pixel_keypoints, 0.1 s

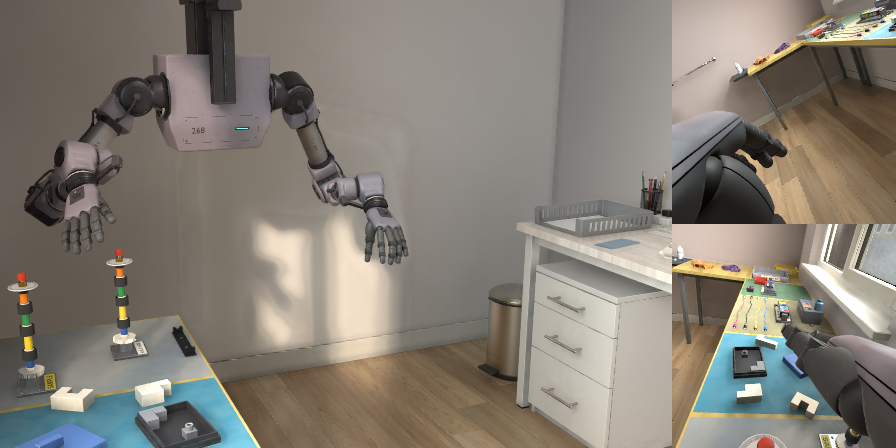R -454 41 1512, 45 88 14, 3 14 -99, 30, tips 55 104 75, 30 143 97, 5 155 101, -20 144 98, -44 122 85. L 106 89 1922, -7 100 -4, -38 1 93, 96, tips 15 12 123, 26 -105 124, 5 -106 125, -16 -106 122, -40 -102 103. Base. Camera 1379, 0 -97 -22

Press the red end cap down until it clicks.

R258454505283534496278537500t500500500i500500500m500501500r500499501l500500500 L543481500 B500500500
